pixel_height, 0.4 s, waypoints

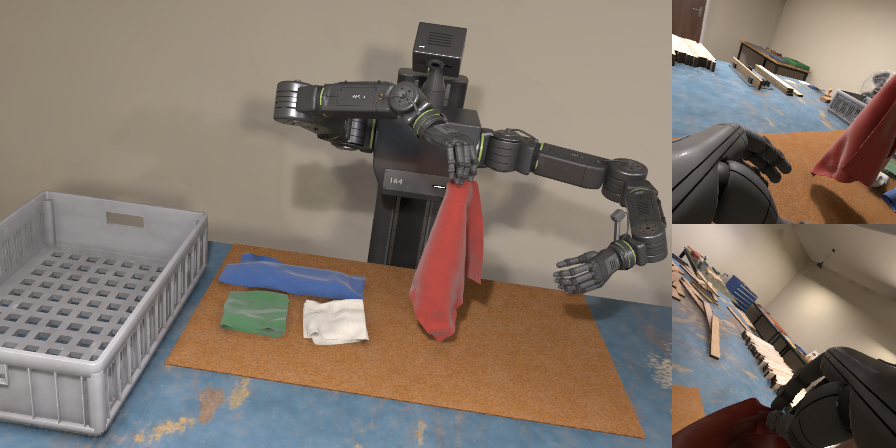R 300 450 1261, 29 88 -37, 55 -47 -69, 0, tips 15 38 102, 17 51 104, 2 38 105, -11 40 102, -24 41 91. L 546 642 1277, -82 47 33, 37 0 93, 45, tips 13 -10 104, 18 -68 105, 3 -68 105, -11 -68 102, -23 -70 92. Base. Camera 807, 4 41 91, 99 -10 0

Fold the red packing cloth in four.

Rt500512494i500492497m502494497r500500500 L560269166500500500501t500501500i500500500m500499500r500500500l500501500
